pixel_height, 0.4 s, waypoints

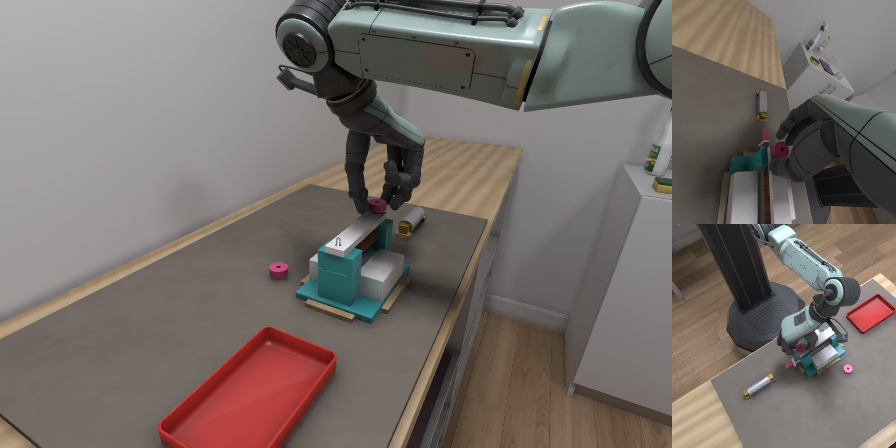R 70 207 559, 0 100 0, 84 0 54, 35, tips 20 29 149, 31 83 150, 8 83 150, -13 49 79. Camera 334, 1 41 91, 100 -2 0

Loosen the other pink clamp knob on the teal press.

R377199127500500500488t500506500i500494500m500494500r500500500
